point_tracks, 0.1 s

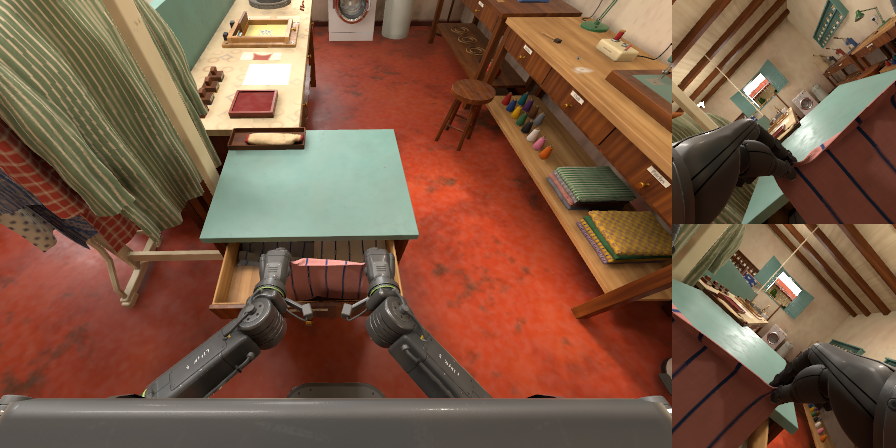R 83 92 656, 0 7 100, -1 -100 7, 0, tips 13 33 106, 22 41 105, 7 43 107, -9 36 47, -18 35 43. L -123 93 656, -1 6 100, 1 100 -6, 0, tips 11 -34 106, 20 -44 106, 5 -45 107, -9 -36 47, -18 -35 43. Base. Head 0 54. Camera 1505, 0 -58 -81
0: (376.0, 264.2, 0.537)
1: (368.5, 263.9, 0.656)
2: (368.4, 255.8, 0.657)
3: (0.013, 0.033, 0.106)
4: (0.022, 0.041, 0.105)
5: (0.007, 0.043, 0.107)
6: (-0.009, 0.036, 0.047)
7: (-0.018, 0.035, 0.043)
10: (275.4, 265.1, 0.537)
11: (285.8, 264.6, 0.656)
12: (285.8, 256.5, 0.657)
13: (0.011, -0.034, 0.106)
14: (0.020, -0.044, 0.106)
15: (0.005, -0.045, 0.107)
16: (-0.009, -0.036, 0.047)
17: (-0.018, -0.035, 0.043)
base: (0.000, 0.000, 0.000)
head: (0.000, 0.950)

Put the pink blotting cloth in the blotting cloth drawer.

0: (375.0, 261.0, 0.554)
1: (367.6, 262.0, 0.673)
2: (367.4, 254.1, 0.674)
3: (0.014, 0.058, 0.097)
4: (0.017, 0.032, 0.101)
5: (0.004, 0.031, 0.101)
7: (-0.018, 0.034, 0.043)
10: (277.2, 261.7, 0.554)
11: (287.0, 262.8, 0.673)
12: (287.0, 254.8, 0.675)
13: (0.014, -0.057, 0.098)
14: (0.017, -0.032, 0.102)
15: (0.005, -0.034, 0.100)
head: (0.002, 0.950)
